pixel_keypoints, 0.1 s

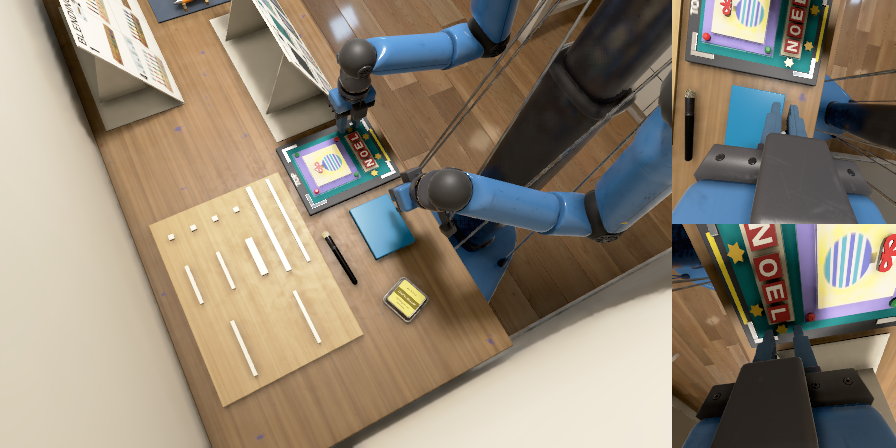R 29 -240 1174, -6 38 92, -89 39 -22, 28. L 135 -68 1061, -27 -5 96, 89 -40 23, 12. Base. Camera 1022, 6 -39 -92

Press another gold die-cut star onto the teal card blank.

R516305506520346506502356506 B500500500
